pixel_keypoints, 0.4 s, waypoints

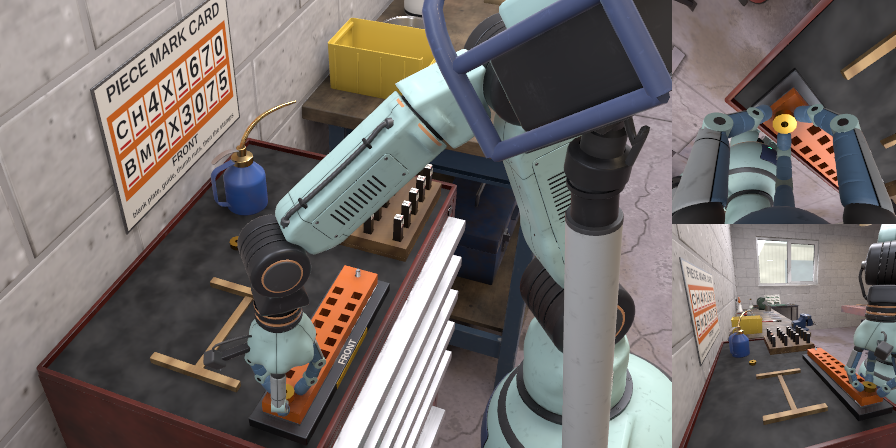R -70 230 1090, 1 77 64, 6 -64 77, 29, tips 0 -24 146, 19 11 146, -19 11 147. Base. Camera 933, -2 -77 -64

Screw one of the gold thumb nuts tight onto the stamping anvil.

R444659501464763505435735495t500501500i501500500m499501500 B500500500
